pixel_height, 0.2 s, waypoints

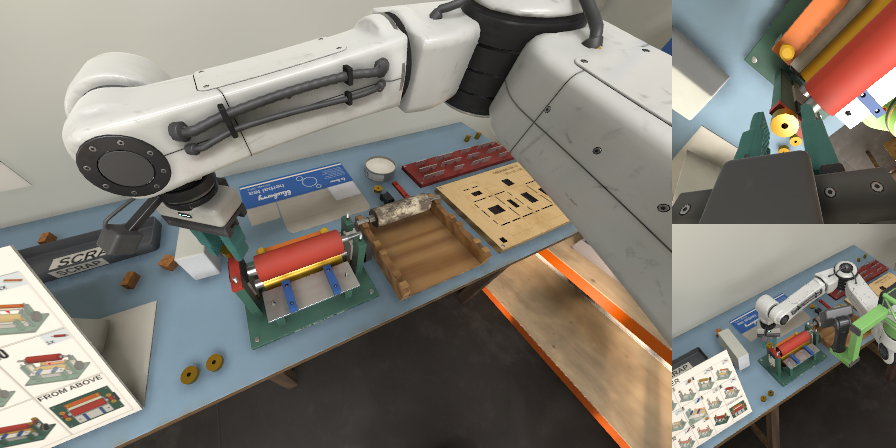R -180 312 211, 0 100 0, 97 0 -24, 34. Base. Head -25 50. Camera 474, 0 76 64, 100 0 0

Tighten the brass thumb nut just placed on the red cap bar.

R227247162500443500500 B500500500
